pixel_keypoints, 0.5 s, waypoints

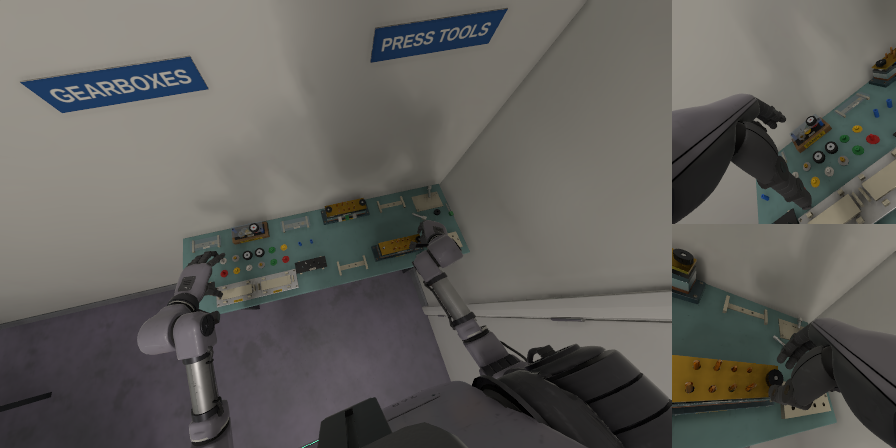R 322 52 869, 0 37 93, 25 -90 36, 34, tips 15 23 125, 23 71 125, 5 71 125, -11 40 66, -27 38 59. L -354 154 693, 1 14 99, 10 98 -14, 96, tips 15 12 123, 26 -105 124, 5 -106 125, -16 -106 122, -40 -102 103. Base. Camera 933, 0 -36 -93

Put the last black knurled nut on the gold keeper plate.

R599498470579523476591507473t501500500i500501500m500500500r500500500l500500500 L358580500 B500500500
